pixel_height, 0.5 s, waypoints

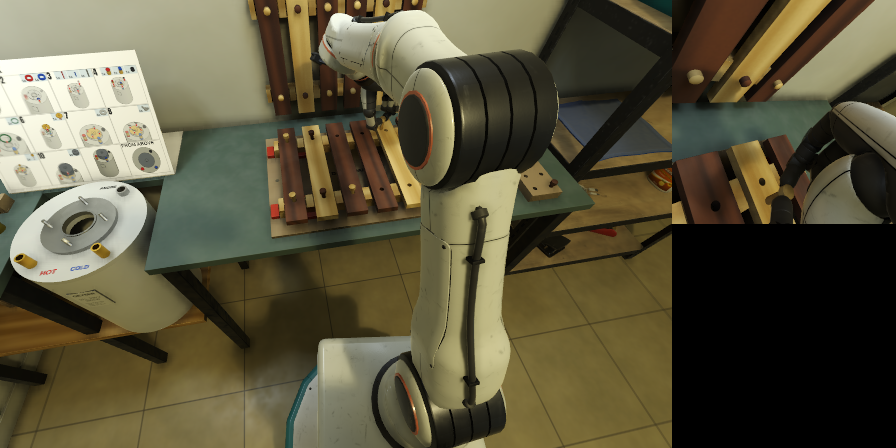R 132 513 703, 14 99 -4, 70 -7 71, 2, tips 25 50 154, 26 82 156, 9 64 89, -14 60 80, -31 59 73. Camera 603, 0 82 58, 100 0 0

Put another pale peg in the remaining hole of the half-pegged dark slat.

R343123089500500501498t501508497i501493497m500499500r500500500l501500500
